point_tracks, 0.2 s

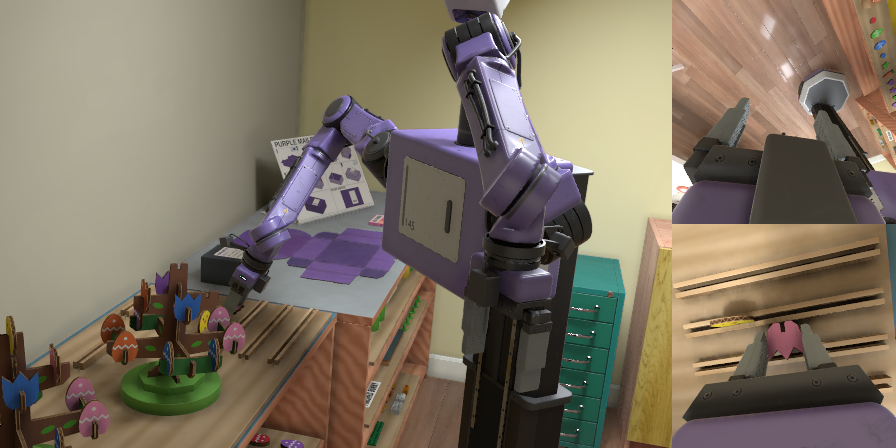R -243 196 1923, -46 82 35, 26 -25 93, 47. L 193 162 979, -6 96 27, -44 -27 86, 94. Base. Camera 1560, 6 -96 -27
0: (252.2, 265.8, 1.881)
1: (224.8, 312.2, 1.891)
2: (235.8, 302.3, 1.954)
10: (510.2, 263.9, 0.946)
11: (470.4, 341.0, 1.028)
12: (529.0, 380.9, 0.930)
base: (0.000, 0.000, 0.000)

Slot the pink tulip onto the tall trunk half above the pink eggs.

0: (242.4, 258.9, 1.883)
1: (224.4, 309.0, 1.895)
2: (233.8, 300.6, 1.948)
10: (510.0, 263.8, 0.946)
11: (470.2, 340.9, 1.028)
12: (528.8, 380.8, 0.930)
